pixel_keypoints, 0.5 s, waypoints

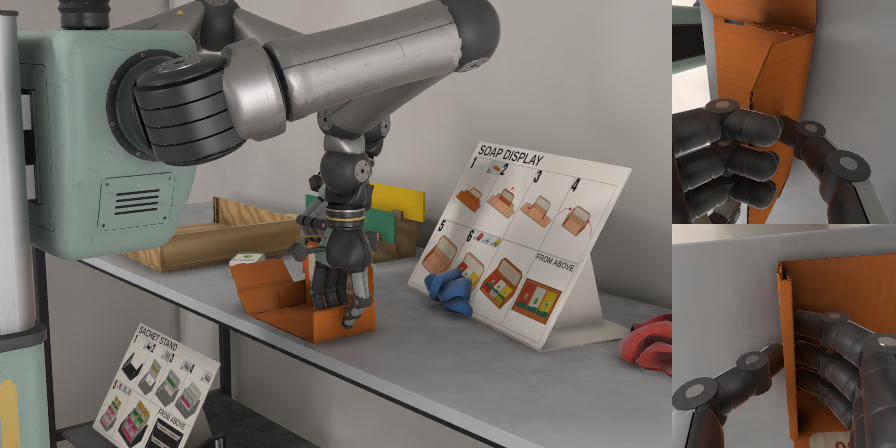R 14 146 1474, 0 98 19, -60 -15 78, 1, tips 0 -6 141, 23 13 144, 0 12 144, -23 12 144. L -10 54 1607, -27 96 -3, 74 23 64, 0, tips 0 0 145, 23 -11 108, 0 -11 108, -23 -12 108. Base. Camera 453, 0 -98 -19

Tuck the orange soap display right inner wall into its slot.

R509528501512643502506640500t500521488i500487495m500488496r500488496 L512449500498553500489549500t500497499i500500501m500500501r500502501 B500500500
